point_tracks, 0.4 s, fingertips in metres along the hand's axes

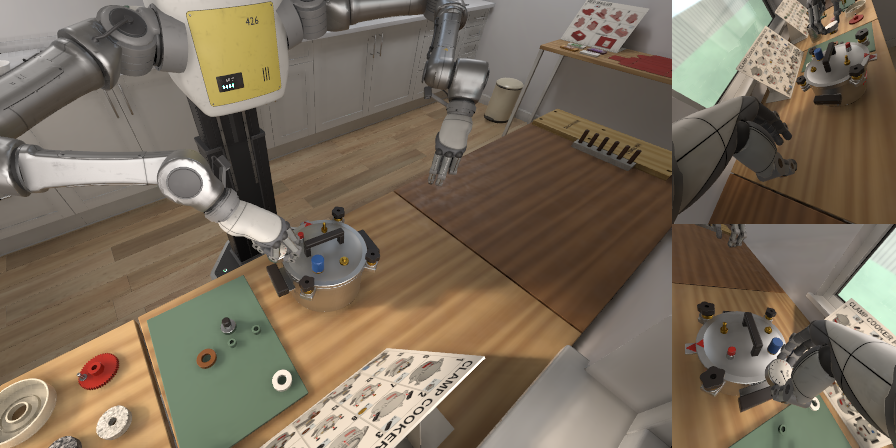R -126 56 651, 3 60 80, 97 19 -18, 38, tips 14 24 134, 26 79 135, 7 78 135, -12 47 60. L 259 -128 799, -2 71 71, 30 -67 68, 32, tips 15 -27 135, 26 -74 136, 7 -75 136, -11 -43 71. Base. Camera 703, 2 -71 -71
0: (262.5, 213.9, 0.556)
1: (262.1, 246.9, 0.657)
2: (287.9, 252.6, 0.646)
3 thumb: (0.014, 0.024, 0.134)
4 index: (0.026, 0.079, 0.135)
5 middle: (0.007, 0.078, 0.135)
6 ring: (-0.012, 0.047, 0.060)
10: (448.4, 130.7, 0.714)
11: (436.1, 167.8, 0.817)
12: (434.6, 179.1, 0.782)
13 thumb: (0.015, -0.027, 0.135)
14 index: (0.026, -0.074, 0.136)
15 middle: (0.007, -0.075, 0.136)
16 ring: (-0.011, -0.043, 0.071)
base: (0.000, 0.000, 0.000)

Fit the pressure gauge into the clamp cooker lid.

0: (283.4, 198.0, 0.554)
1: (279.2, 240.7, 0.642)
2: (299.4, 243.9, 0.637)
3 thumb: (0.014, 0.045, 0.129)
4 index: (0.025, 0.067, 0.133)
5 middle: (0.007, 0.069, 0.133)
10: (448.5, 130.7, 0.715)
11: (436.2, 167.9, 0.817)
12: (434.7, 179.1, 0.782)
13 thumb: (0.014, -0.027, 0.134)
15 middle: (0.007, -0.075, 0.135)
